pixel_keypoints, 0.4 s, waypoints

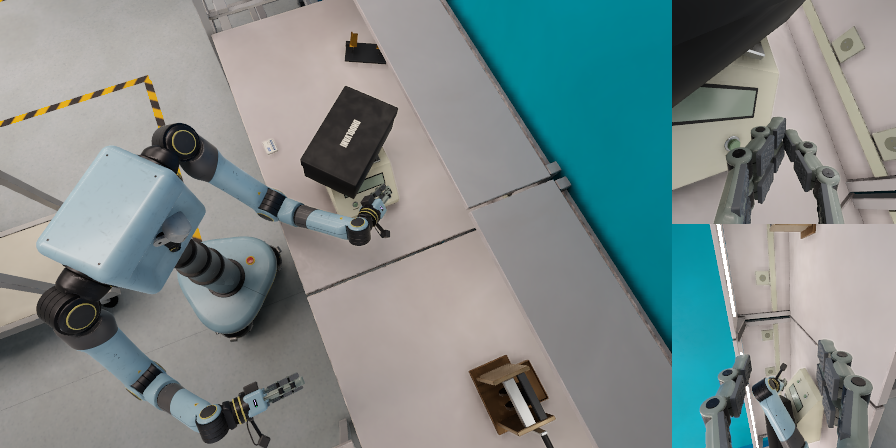R -98 418 978, 89 -31 34, -20 39 90, 62. L 171 -117 1241, 45 -61 65, 74 -15 -65, 0. Camera 2103, -1 -31 -95

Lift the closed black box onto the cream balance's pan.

R419764500 L520507559544487551540489553
